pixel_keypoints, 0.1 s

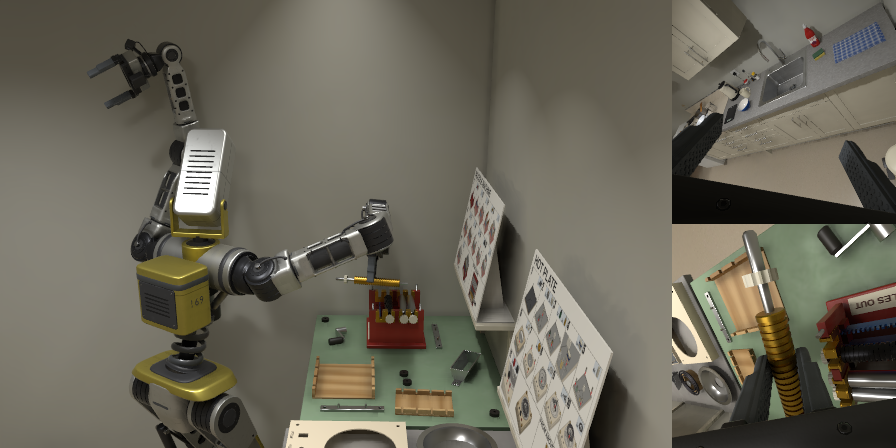R 102 160 1999, -9 97 -22, 16 23 96, 23. L -633 -363 1862, -83 52 -23, 9 52 85, 110. Base. Camera 1806, -1 -96 -29

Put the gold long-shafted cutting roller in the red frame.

R532520507536578509535580498 L305267500 B500500500
